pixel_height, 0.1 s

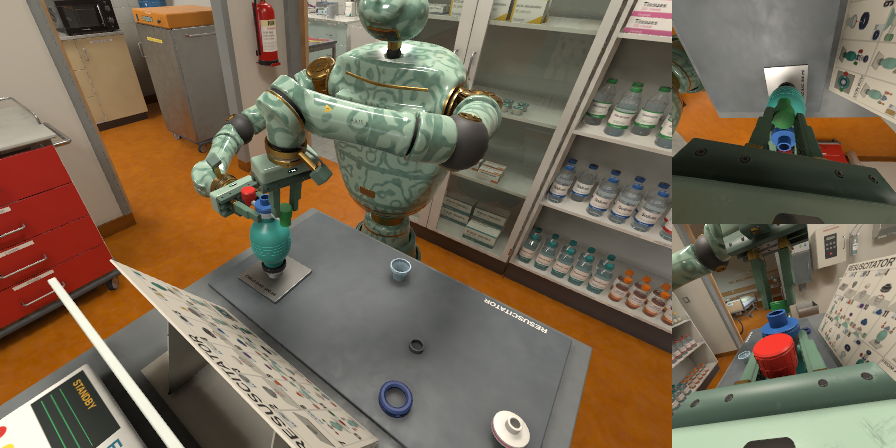R -145 420 591, 76 0 -64, -64 1 -76, 38. L -94 376 546, -11 98 15, -82 0 -58, 30. Base. Camera 625, 1 61 79, 100 -2 0

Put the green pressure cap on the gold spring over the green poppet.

R264211206500500500495 L284206250500500500508 B500500500
